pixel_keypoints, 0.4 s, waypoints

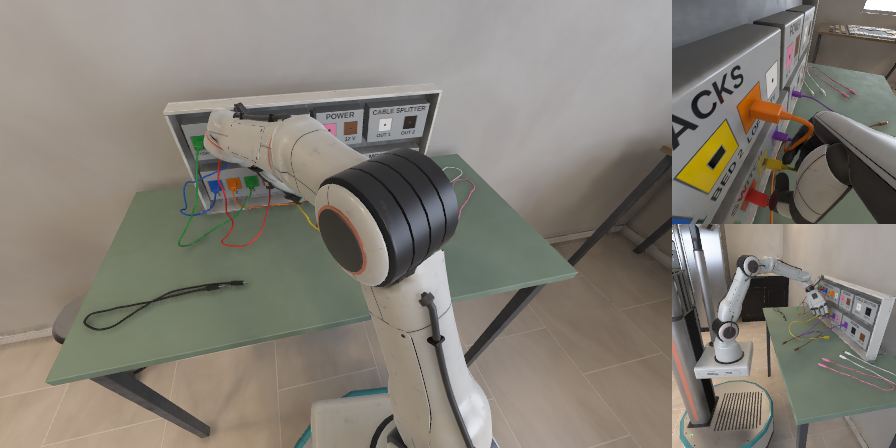R -144 -107 815, -26 33 91, 96 -1 28, 6, tips 24 47 155, 25 86 157, 9 62 106, -14 57 94, -30 56 84. Base. Camera 583, 0 -72 -70

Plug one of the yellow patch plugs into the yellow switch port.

R456414498447445499453446496t500504500i500496500m500500500r500500500l500500500 B500500500
